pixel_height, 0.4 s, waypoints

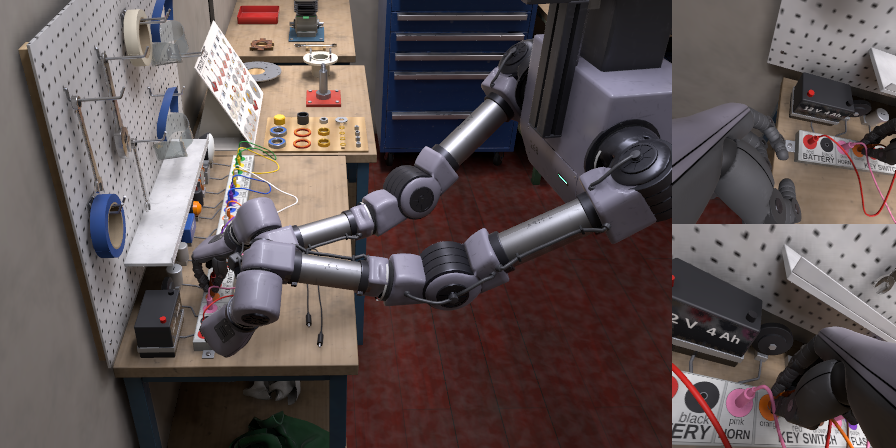R -262 943 1154, -6 100 0, -93 -6 36, 2, tips 14 39 125, 21 55 126, 5 56 125, -12 43 56, -28 40 51. L -185 874 968, 15 63 76, 83 -50 25, 10, tips 16 -28 108, 22 -64 110, 5 -43 74, -11 -40 66, -27 -38 60. Base. Camera 1000, 0 56 83, 100 0 0

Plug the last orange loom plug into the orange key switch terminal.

R216292038499500498498t506537480i498480490m500482490r500499500l500499501 L234321125502500500501t500501500i500500500m500500500r500500500l500500500 B500500500
